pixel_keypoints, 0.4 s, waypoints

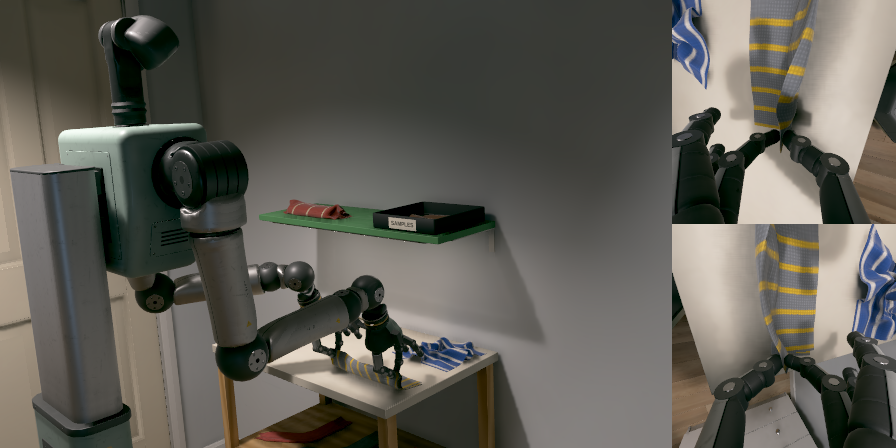R 138 349 1666, 29 84 46, 64 -53 56, 0, tips 0 -10 145, 23 77 145, 0 8 147, -23 77 145. L -8 331 1820, 36 86 37, -66 51 -55, 0, tips 0 6 146, 23 -77 145, 0 -11 148, -23 -78 145. Base. Camera 701, -6 -98 -18

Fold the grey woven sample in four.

R536673492547735492552727492t500522487i500500500m500468480r500500500 L472646492487705493492697493t500478487i500500500m500534480r500500500 B500500500
